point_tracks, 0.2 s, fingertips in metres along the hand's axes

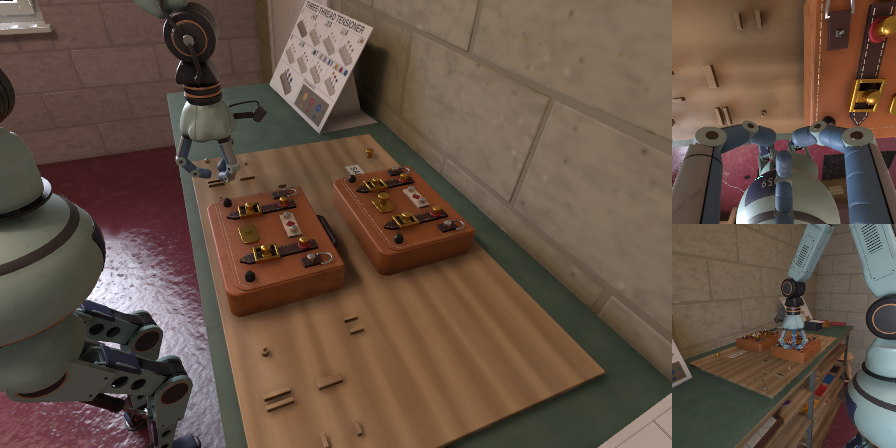R -224 -91 750, -3 78 62, -22 60 -77, 21, tips 0 -18 133, 16 10 133, -16 9 132. Base. Camera 503, 3 -78 -63
0: (206.4, 114.7, 0.675)
1: (221.9, 169.7, 0.765)
2: (212.3, 180.5, 0.734)
3 thumb: (0.000, -0.018, 0.133)
4 index: (0.016, 0.010, 0.133)
5 middle: (-0.016, 0.009, 0.132)
base: (0.000, 0.000, 0.000)

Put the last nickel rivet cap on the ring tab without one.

0: (203.3, 106.7, 0.716)
1: (216.6, 159.2, 0.807)
2: (211.3, 169.6, 0.775)
4 index: (0.016, 0.009, 0.132)
